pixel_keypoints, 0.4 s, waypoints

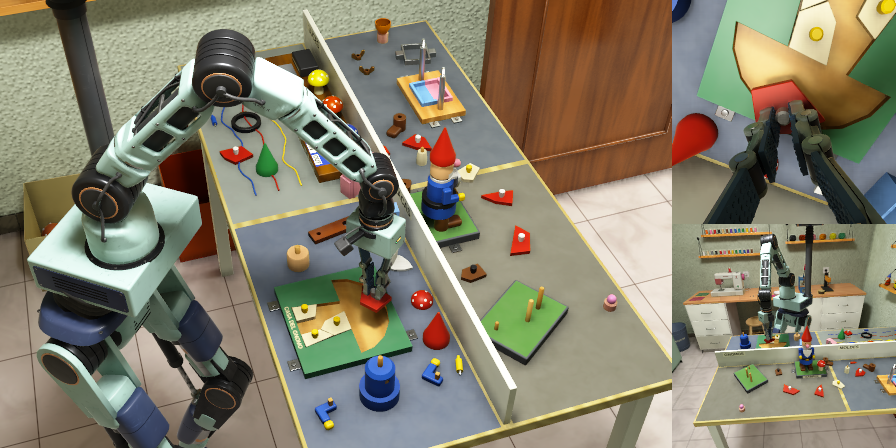R 75 123 1805, 1 73 68, -84 -36 40, 13. Base. Camera 1441, -2 -72 -69

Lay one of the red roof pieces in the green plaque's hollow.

R515500532519565533510563528
